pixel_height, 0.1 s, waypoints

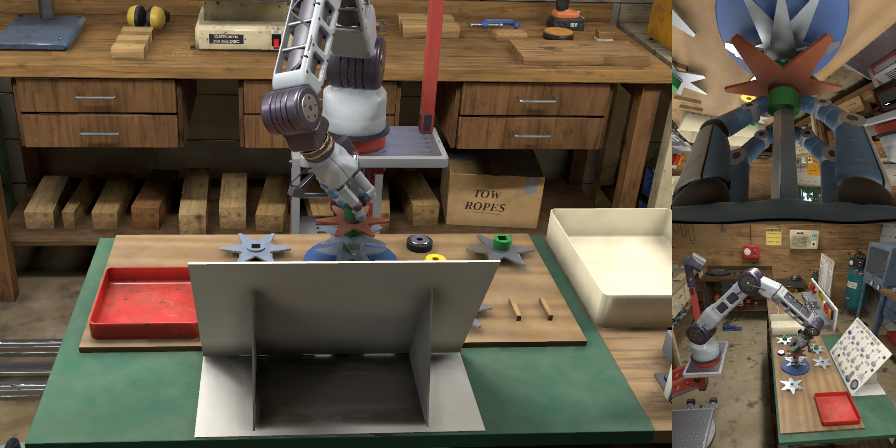R 65 700 1419, 49 81 32, -55 1 83, 28, tips 19 -22 146, 18 22 146, -18 7 142, -18 -6 142. Base. Camera 844, 1 47 89, 100 -3 0

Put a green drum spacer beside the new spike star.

R360166216500500500485t500515495i500480492m500496498r500504498 B500500500
